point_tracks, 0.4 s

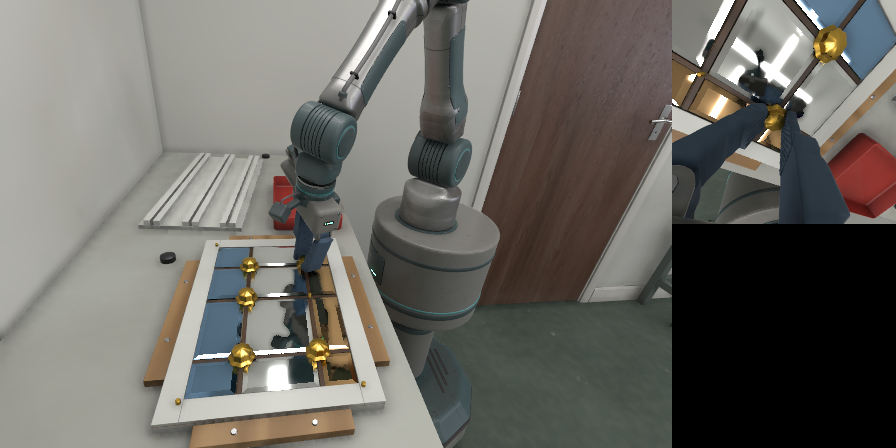R -62 58 661, -18 77 61, -47 -61 63, 22. Base. Camera 405, 8 -88 -48
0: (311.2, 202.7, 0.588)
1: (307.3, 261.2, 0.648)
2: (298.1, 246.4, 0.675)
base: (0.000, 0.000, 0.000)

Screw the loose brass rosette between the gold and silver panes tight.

0: (306.6, 203.3, 0.585)
1: (304.9, 257.6, 0.654)
2: (306.3, 250.1, 0.670)
